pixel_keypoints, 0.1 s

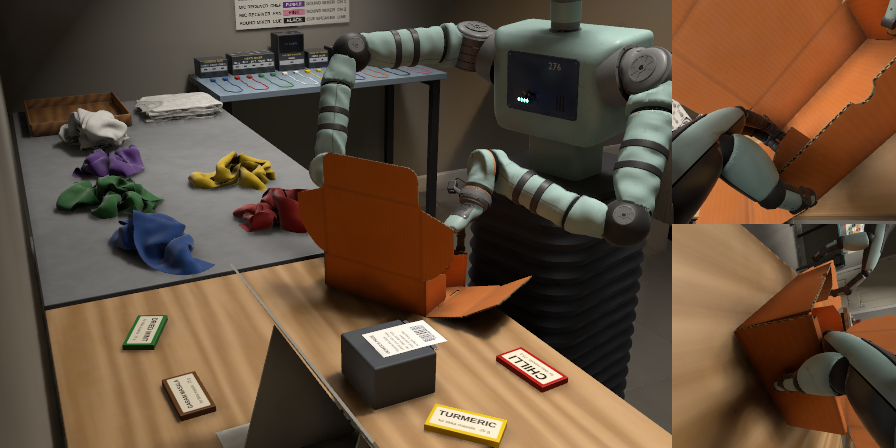R 25 71 1612, -24 97 2, 78 20 -60, 5, tips 11 45 103, 17 62 105, 4 63 105. L 231 70 1512, -6 96 26, 60 -17 78, 55, tips 12 -6 104, 18 -73 105, 3 -73 106. Base. Camera 686, -2 -93 -37

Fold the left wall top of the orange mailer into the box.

R524471502507550500514553503t504517492i500496499m500493498 L615459511618538511600550512t500500500i500500500m500500500 B500500500
